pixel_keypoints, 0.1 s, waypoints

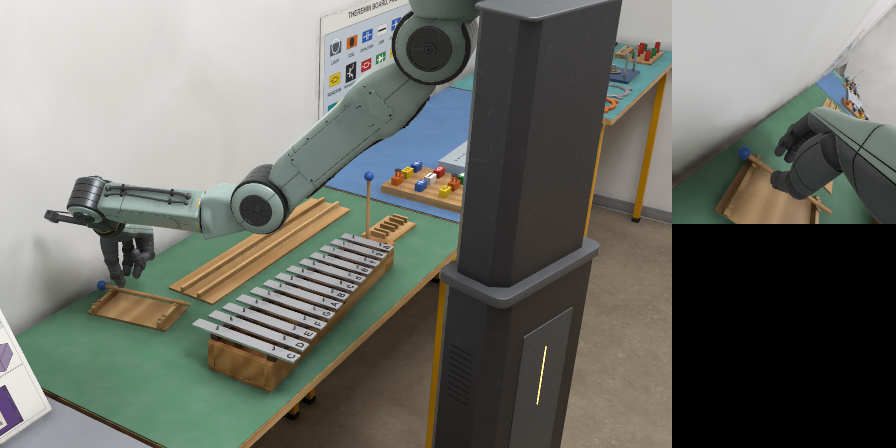R -433 104 1871, -2 89 46, 32 -43 84, 23, tips 19 35 148, 31 77 150, 8 78 150, -13 48 80. Base. Camera 994, 3 -90 -44

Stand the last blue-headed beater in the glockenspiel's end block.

R284506503285589505293576502t500501501r500500499 B500500501
